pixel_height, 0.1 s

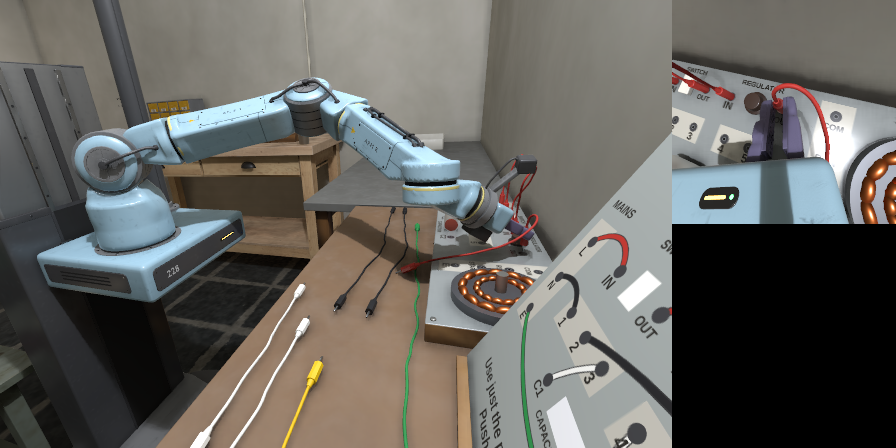R 299 231 514, 84 53 9, 11 -1 -99, 10. Base. Camera 304, -2 35 94, 100 7 0

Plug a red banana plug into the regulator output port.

R521234069500500500490 B500500500
